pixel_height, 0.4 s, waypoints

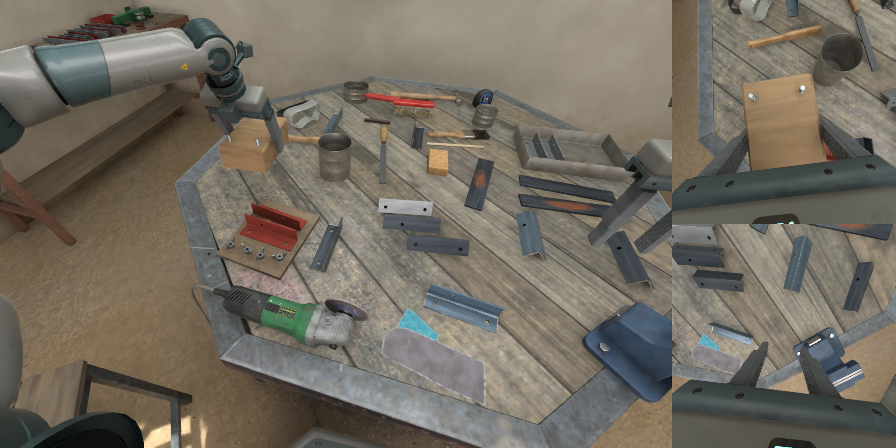R 460 368 303, 0 100 0, 98 0 -20, 58. L -201 412 658, 7 94 34, 97 1 -23, 110. Base. Head 11 47. Camera 598, 0 74 68, 100 0 0

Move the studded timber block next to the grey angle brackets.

R621240230500500500500 L305169192500494499490 B500500500 E499500
